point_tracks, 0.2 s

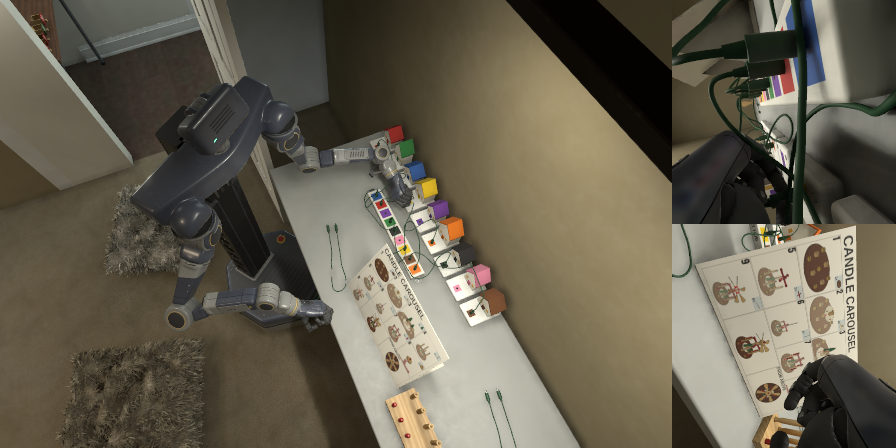R -46 342 1413, 33 84 42, 88 -44 20, 12, tips 18 28 106, 17 66 108, 6 44 74, -10 40 66, -21 39 59. L 321 -98 1790, 83 41 37, 23 -86 45, 1, tips 17 -35 106, 19 -57 108, 6 -45 64, -10 -42 57, -22 -41 52. Base. Camera 1607, -3 -45 -89
0: (308.5, 297.9, 1.362)
1: (317.0, 328.0, 1.410)
2: (325.4, 323.3, 1.416)
3: (0.018, 0.028, 0.106)
4: (0.017, 0.066, 0.108)
5: (0.006, 0.044, 0.074)
6: (-0.010, 0.040, 0.066)
7: (-0.021, 0.039, 0.059)
10: (388.8, 187.2, 1.745)
11: (411.4, 197.7, 1.795)
12: (410.6, 201.9, 1.785)
13: (0.017, -0.035, 0.106)
14: (0.019, -0.057, 0.108)
15: (0.006, -0.045, 0.064)
16: (-0.010, -0.042, 0.057)
17: (-0.022, -0.041, 0.052)
base: (0.000, 0.000, 0.000)

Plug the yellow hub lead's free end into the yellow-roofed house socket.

0: (308.5, 297.9, 1.362)
1: (316.9, 328.0, 1.410)
2: (325.4, 323.3, 1.416)
4: (0.017, 0.065, 0.108)
6: (-0.010, 0.041, 0.066)
7: (-0.021, 0.039, 0.058)
10: (389.2, 186.5, 1.743)
11: (410.8, 198.0, 1.797)
12: (410.2, 201.9, 1.788)
13: (0.018, -0.042, 0.103)
14: (0.020, -0.050, 0.104)
15: (0.006, -0.045, 0.063)
16: (-0.010, -0.043, 0.056)
17: (-0.021, -0.042, 0.052)
